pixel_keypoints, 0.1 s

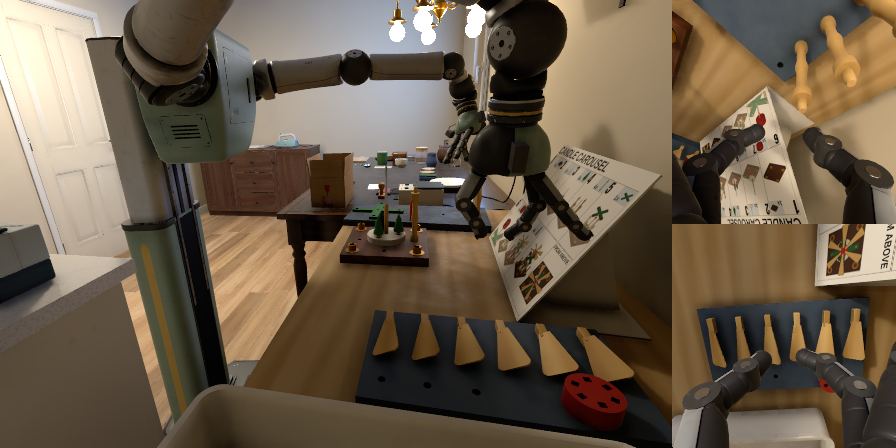R 227 6 478, 8 89 45, 97 3 -23, 21, tips 0 -20 145, 23 100 132, 0 19 147, -23 99 132. L 429 -193 1017, 18 98 -8, 91 -14 39, 35, tips 0 27 145, 23 -103 129, 0 -25 147, -23 -103 129. Base. Camera 371, -5 -95 -32

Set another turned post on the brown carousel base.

R671379500644504499672505501t500500500i500503497m500500500r500504496 L634351509650405514635408508t500500500i500501501m500500500r500501501 B500500500
